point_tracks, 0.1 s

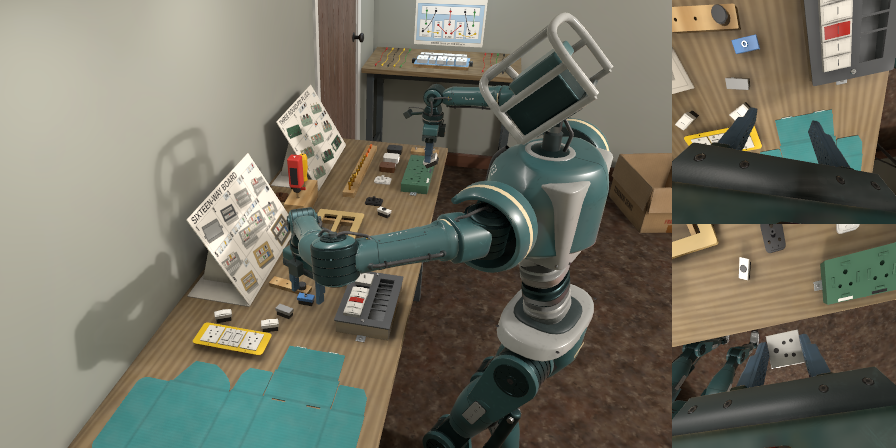R 310 -229 1934, -1 84 53, 25 -52 82, 44. L -71 171 1448, 3 85 53, 77 32 -56, 73. Base. Camera 1047, -2 -85 -53
0: (431.1, 120.9, 1.869)
1: (426.5, 158.7, 1.907)
2: (428.7, 150.7, 1.960)
10: (303.9, 251.8, 1.384)
11: (320.6, 298.5, 1.422)
12: (293.2, 284.1, 1.473)
base: (0.000, 0.000, 0.000)

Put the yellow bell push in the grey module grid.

0: (431.3, 120.8, 1.869)
1: (426.9, 157.7, 1.912)
2: (428.6, 151.4, 1.954)
10: (304.1, 251.9, 1.383)
11: (320.6, 298.5, 1.421)
12: (293.3, 284.1, 1.473)
base: (-0.003, 0.028, -0.101)
